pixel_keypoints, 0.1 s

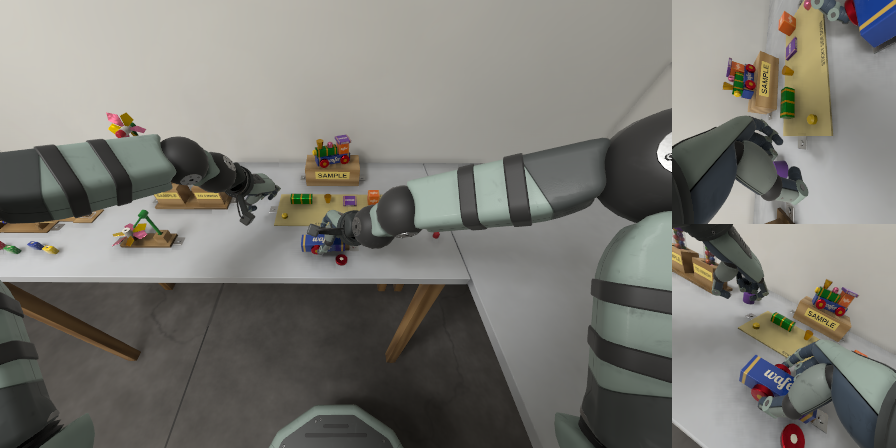R -34 37 565, -47 61 64, -3 -73 68, 28, tips 12 11 104, 13 66 105, 6 38 53, -8 36 47. L -188 -50 628, -26 49 83, -65 55 -53, 23, tips 14 -15 91, 13 -64 91, 6 -37 62, -8 -34 56. Base. Head 0 47. Camera 473, 0 -68 -73

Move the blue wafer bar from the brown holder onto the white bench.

R510469495484529504485513486t501517497i502483497m500500500r500500500 L427424500420475503431464497t500500500i500500500m500500500r500500500
